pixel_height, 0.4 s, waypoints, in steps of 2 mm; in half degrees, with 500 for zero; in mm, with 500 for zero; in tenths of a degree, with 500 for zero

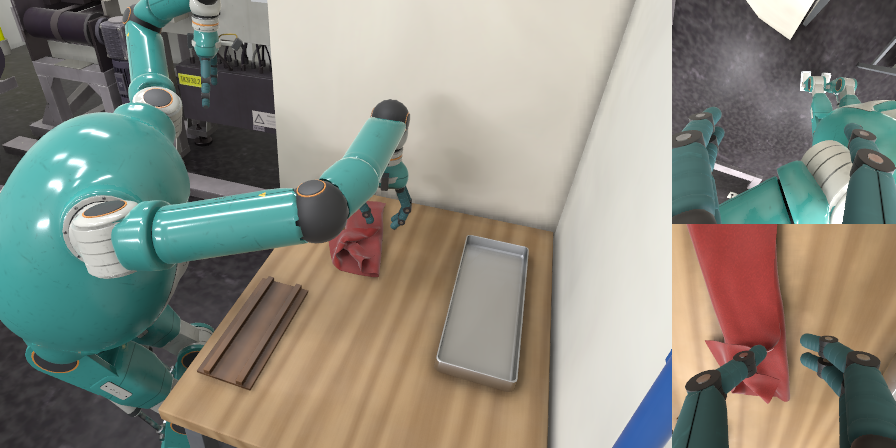R 108 644 875, 1 100 0, 99 -1 -15, 36, tips 0 -28 146, 12 25 146, -12 25 147. L -311 484 1187, -10 99 -2, 14 -1 -99, 126, tips 0 75 145, 12 -74 147, -12 -74 147. Base. Camera 1583, 1 60 80, 100 -1 0

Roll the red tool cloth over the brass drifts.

R363209479500500500499t500501500i500500500m500500500 L207089550 B500500500
